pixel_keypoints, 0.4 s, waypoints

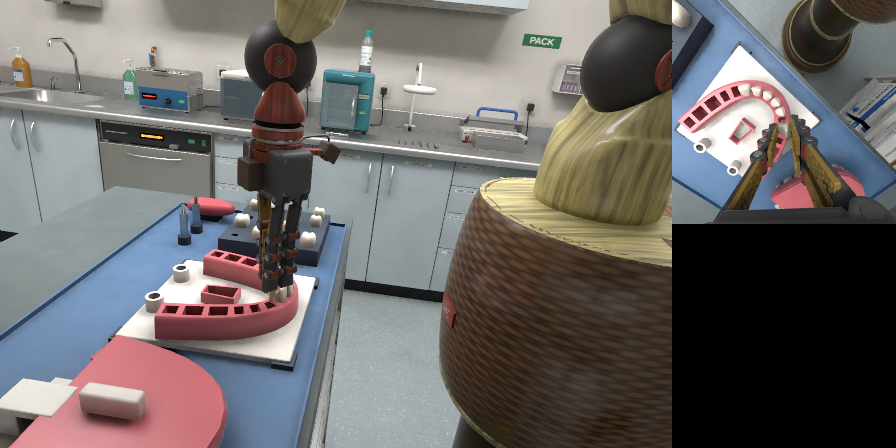R -90 66 594, -10 92 38, 63 36 -69, 19. Base. Camera 404, 10 -92 -38

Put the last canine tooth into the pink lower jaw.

R438448506430563494438573516 B501500500
